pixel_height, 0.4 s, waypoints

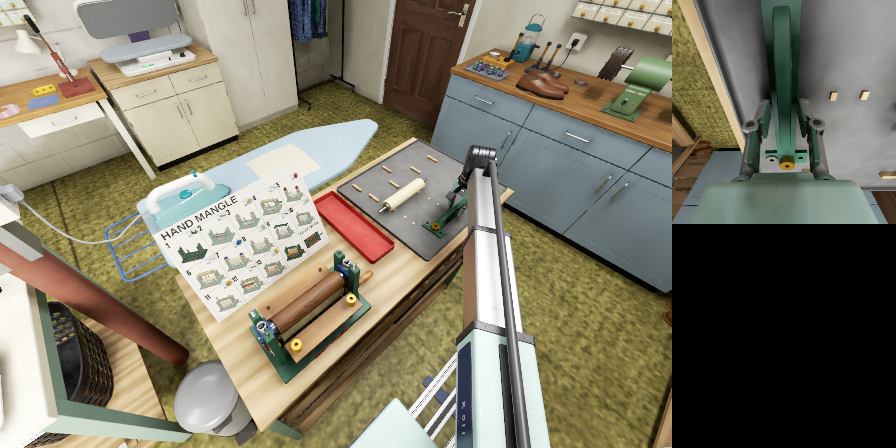R 445 746 700, 0 100 0, -66 0 75, 35. Base. Head 50 50. Camera 778, 0 77 64, 100 0 0

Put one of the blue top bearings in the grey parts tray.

R455204054500501500503
